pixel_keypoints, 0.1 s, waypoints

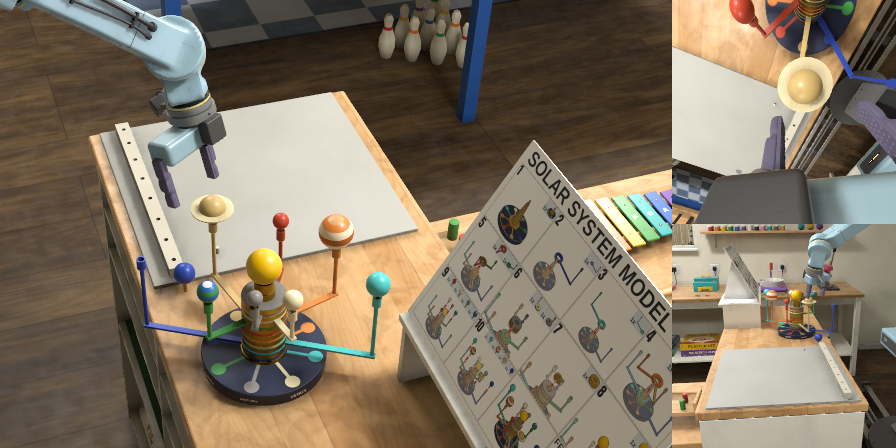R -184 -76 1617, 19 83 53, -59 52 -61, 72. Base. Camera 1236, 4 -75 -66

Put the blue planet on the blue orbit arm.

R333328523378419514329459519 B500500500
